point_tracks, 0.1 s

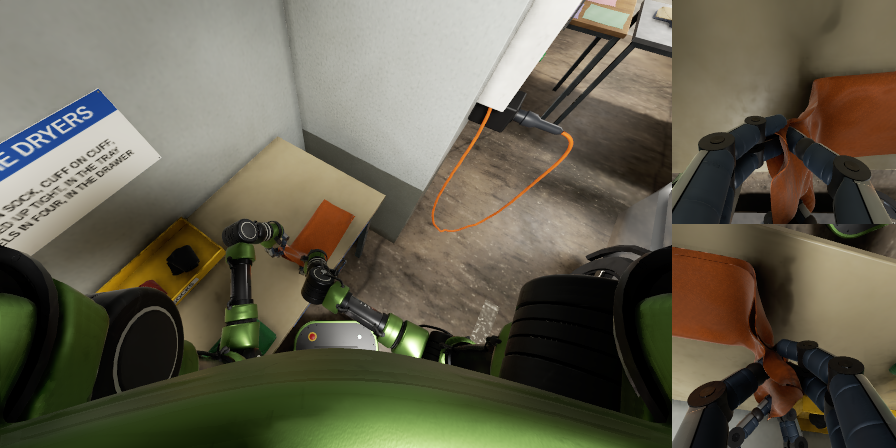R -108 147 875, -36 21 91, -30 90 -33, 0, tips 0 -10 144, 12 2 146, -12 1 147. L -203 93 900, 8 50 86, 66 -68 33, 0, tips 0 5 145, 12 -6 147, -12 -6 145. Base. Head 0 63. Camera 1784, 0 -45 -89
0: (314.4, 261.7, 0.766)
1: (305.8, 261.2, 0.879)
2: (303.9, 266.5, 0.872)
3: (0.000, -0.010, 0.144)
4: (0.012, 0.002, 0.146)
5: (-0.012, 0.001, 0.147)
10: (269.8, 233.1, 0.797)
11: (282.0, 246.2, 0.903)
12: (278.0, 250.1, 0.897)
13: (0.000, 0.005, 0.145)
14: (0.012, -0.006, 0.147)
15: (-0.012, -0.006, 0.145)
base: (0.000, 0.000, 0.000)
head: (0.000, 1.100)

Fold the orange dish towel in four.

0: (318.8, 254.6, 0.761)
1: (309.4, 254.7, 0.873)
2: (307.5, 260.0, 0.867)
3: (0.000, 0.012, 0.133)
4: (0.012, -0.014, 0.137)
5: (-0.012, -0.018, 0.136)
10: (273.0, 226.0, 0.792)
11: (284.9, 239.9, 0.899)
12: (280.9, 243.8, 0.892)
13: (0.000, -0.019, 0.131)
14: (0.012, 0.013, 0.137)
15: (-0.012, 0.010, 0.137)
head: (0.001, 1.099)
